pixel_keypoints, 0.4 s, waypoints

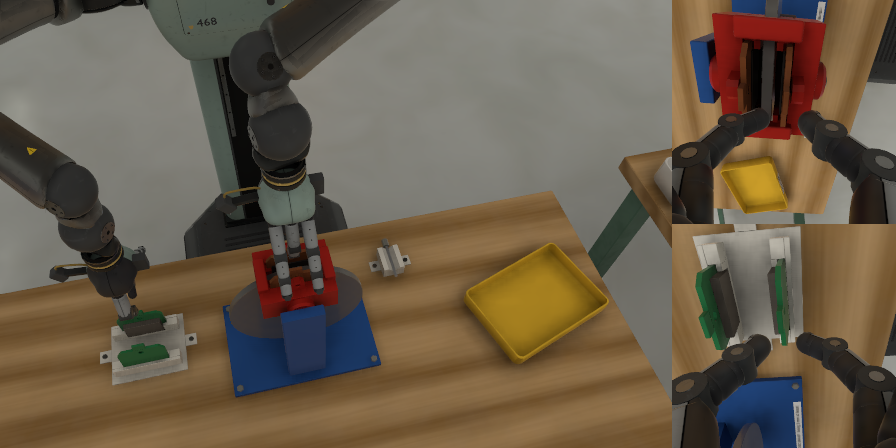R -367 137 1055, 0 58 82, -23 -80 56, 18, tips 0 -19 145, 23 99 132, 0 17 146, -23 99 132. L -71 20 902, -2 58 81, -23 -79 56, 20, tips 0 20 145, 23 -103 129, 0 -18 146, -23 -103 129. Base. Camera 1078, 1 -57 -82

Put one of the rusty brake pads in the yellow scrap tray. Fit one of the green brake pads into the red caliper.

R276561500297628499296597502t500500500i500503497m500500500r500503497 L450443500452503499455531502t500500500m500501500 B500500500
